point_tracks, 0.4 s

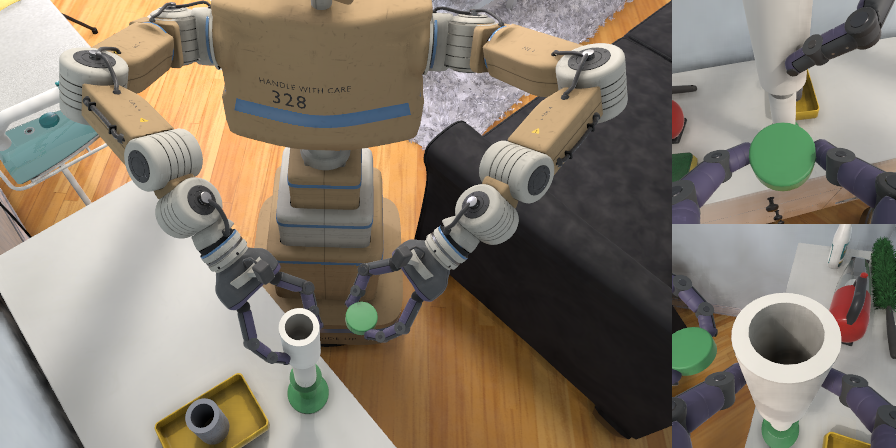R -53 161 755, 59 77 25, -66 63 -40, 49, tips 0 -33 146, 0 32 147. L 40 138 804, -71 64 31, -48 -75 47, 39, tips 0 27 145, 0 -28 146. Base. Camera 1000, 0 -53 -85
0: (243.6, 273.7, 0.725)
1: (313.7, 320.3, 0.769)
2: (279.9, 355.3, 0.742)
3: (0.000, -0.033, 0.146)
4: (0.000, 0.032, 0.147)
10: (422.3, 265.8, 0.767)
11: (352.2, 299.1, 0.817)
12: (371.9, 331.6, 0.790)
13: (0.000, 0.027, 0.145)
14: (0.000, -0.028, 0.146)
base: (0.000, 0.000, 0.000)

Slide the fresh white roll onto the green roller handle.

0: (243.7, 278.5, 0.735)
1: (309.4, 327.9, 0.776)
2: (283.3, 355.0, 0.754)
3: (0.000, -0.030, 0.145)
4: (0.000, 0.027, 0.146)
10: (422.1, 266.0, 0.767)
11: (354.5, 303.2, 0.814)
12: (369.2, 327.5, 0.794)
13: (0.000, -0.004, 0.132)
14: (0.000, 0.016, 0.124)
